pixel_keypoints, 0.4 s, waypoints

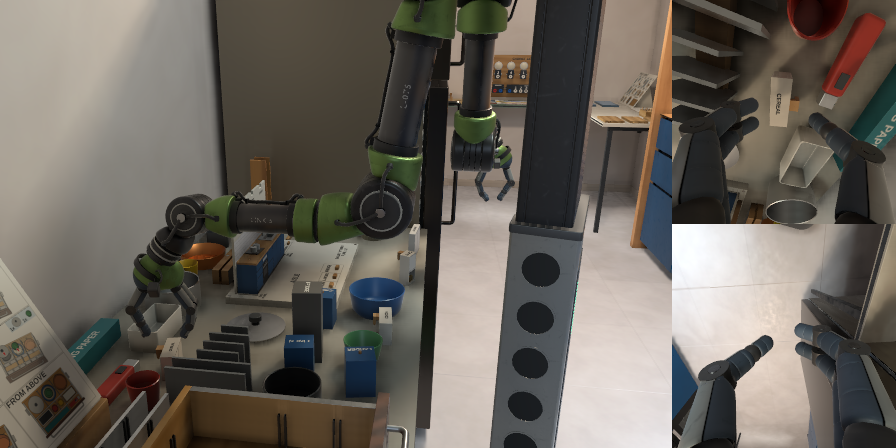R 471 -86 1773, 1 95 32, -99 -3 12, 23, tips 0 -21 146, 12 20 147, -12 20 147. L -324 198 1125, 1 95 32, -100 4 -6, 55, tips 0 37 146, 12 -36 147, -12 -36 147. Base. Camera 640, 0 -95 -32

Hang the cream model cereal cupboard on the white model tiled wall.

R658397500664456500647456500t500500500i500500500m500500500 L326602515311687514354685514t500500500i500500500m500500500 B500500500
